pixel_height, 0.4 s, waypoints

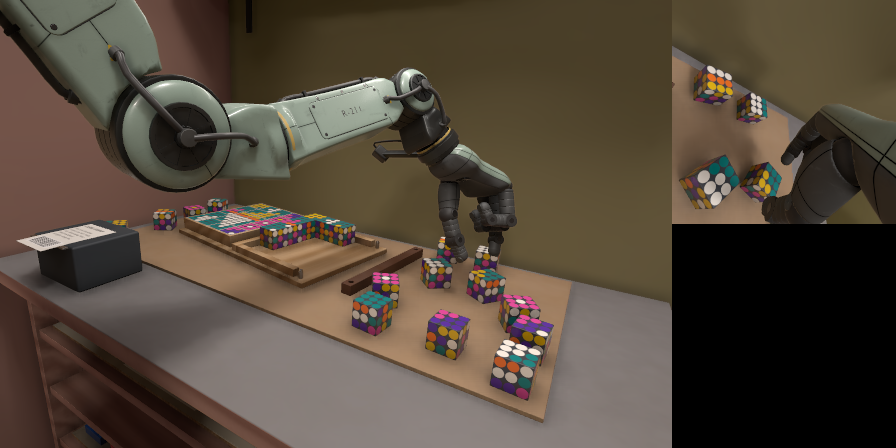R 236 210 607, 15 94 -30, 91 -1 41, 29, tips 20 23 149, 20 90 150, 8 52 89, -13 49 79. Base. Camera 296, 1 28 96, 100 -4 0

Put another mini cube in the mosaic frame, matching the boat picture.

R488258072499504502501t499500500i500500500m500500500r500500500 B500500500
